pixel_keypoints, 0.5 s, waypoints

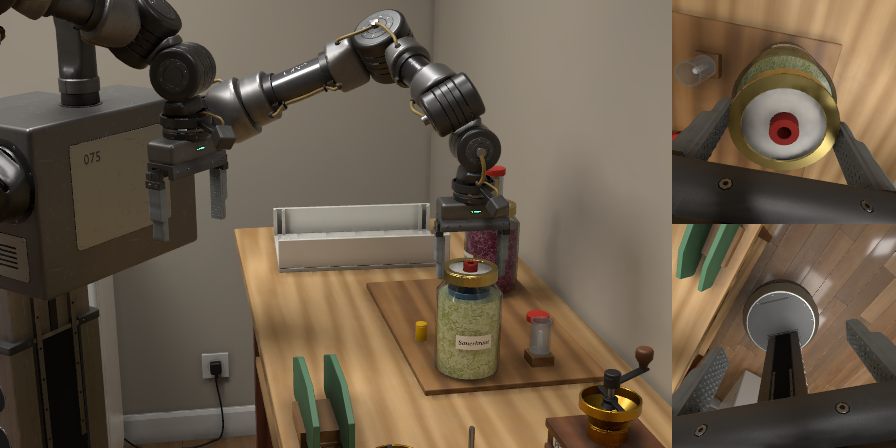R -203 -4 1399, 0 95 30, -55 25 -80, 110. L 222 75 1657, 1 95 30, -99 4 -10, 91. Base. Camera 764, 0 -95 -30

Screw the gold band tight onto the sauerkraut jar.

R351368500 L635463500599556522668577478 B500500500
